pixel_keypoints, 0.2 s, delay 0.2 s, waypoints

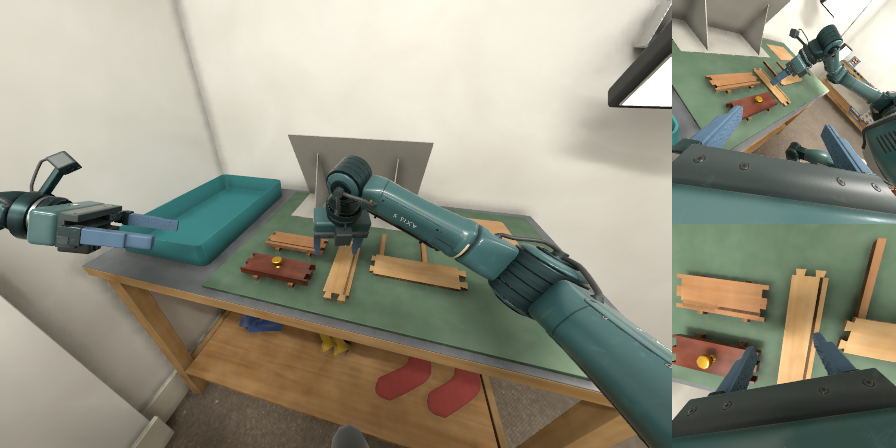R 0 58 530, -11 63 77, 99 0 14, 78. L -298 14 377, 91 17 38, 35 19 -92, 110. Base. Camera 408, 0 -85 -53

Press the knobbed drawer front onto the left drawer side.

R503485490470541459508532508 L226491500 B500500500
